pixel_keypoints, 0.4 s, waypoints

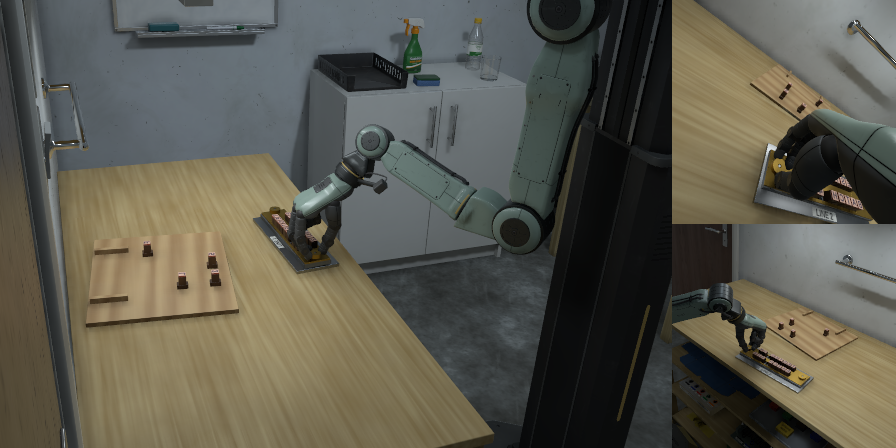R -44 53 1576, -4 90 43, -98 5 -21, 12, tips 14 40 148, 32 74 150, 8 69 148, -13 52 67. Base. Camera 774, 4 -90 -43

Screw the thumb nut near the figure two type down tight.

R480460499484537497474536501t515516495i497489496m500497499r500500500 B500500500
